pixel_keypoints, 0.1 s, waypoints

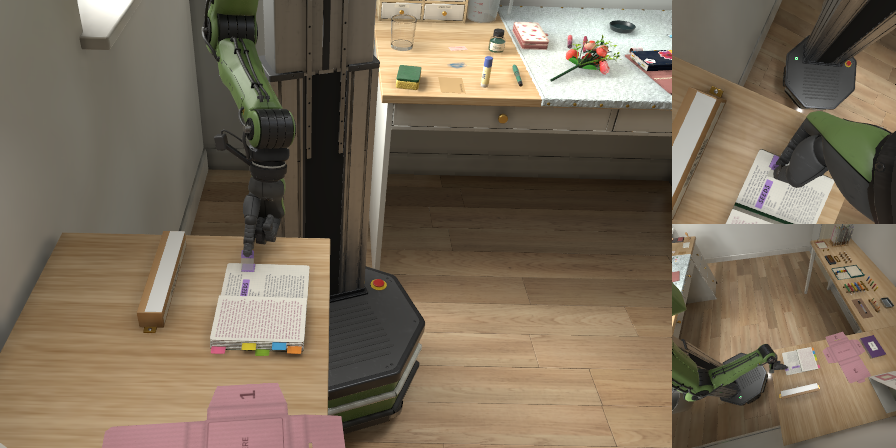R -154 47 1258, -19 95 -24, 8 26 96, 0, tips 15 36 125, 17 48 125, 6 45 63, -10 43 56. Base. Camera 827, 3 -80 -60

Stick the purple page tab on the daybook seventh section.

R428444500412536500414540500t500499499i499505501m500499501r500500500 B500500500
